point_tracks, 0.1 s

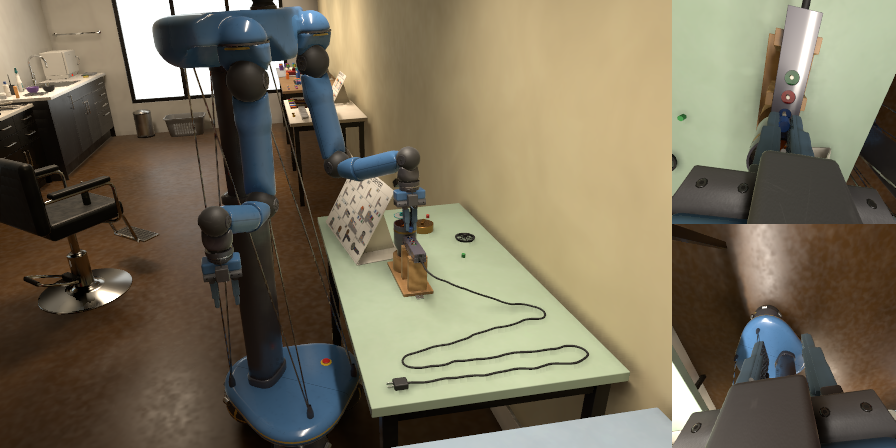R -283 197 1332, 5 91 40, -97 13 -19, 40. L 243 7 1682, 7 96 27, -99 10 -11, 13. Base. Camera 886, -5 -92 -40
0: (219.6, 258.0, 1.284)
1: (237.7, 297.1, 1.338)
2: (214.2, 300.9, 1.327)
10: (408.2, 189.4, 1.650)
11: (404.4, 225.8, 1.680)
12: (414.2, 224.8, 1.684)
base: (0.000, 0.000, 0.000)

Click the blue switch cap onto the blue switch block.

0: (219.7, 257.8, 1.284)
1: (237.8, 297.0, 1.338)
2: (214.3, 300.8, 1.327)
10: (407.8, 193.6, 1.655)
11: (406.0, 229.6, 1.687)
12: (412.0, 229.0, 1.689)
